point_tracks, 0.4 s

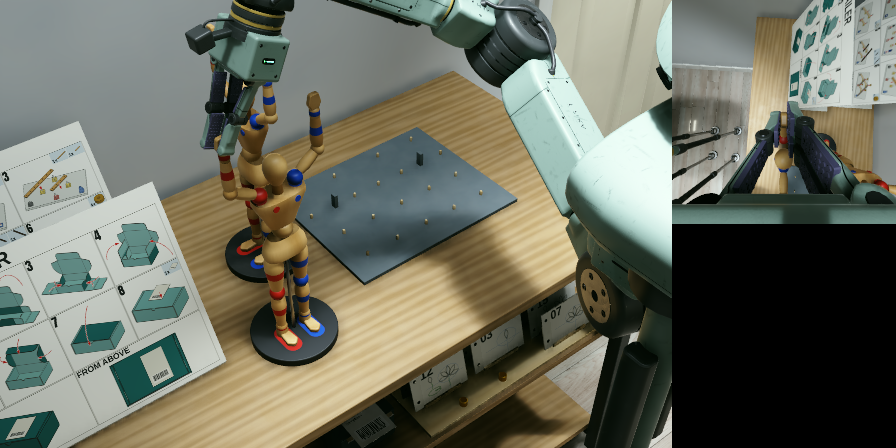R -140 -106 1102, -30 86 41, -62 -50 61, 7. Base. Camera 1058, -5 -75 -66
0: (247.4, 47.1, 1.053)
1: (228.6, 142.8, 1.094)
2: (216.9, 133.2, 1.110)
base: (0.000, 0.000, 0.000)

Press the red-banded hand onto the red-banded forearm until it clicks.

0: (248.0, 51.1, 1.057)
1: (228.0, 145.1, 1.100)
2: (219.3, 138.0, 1.112)
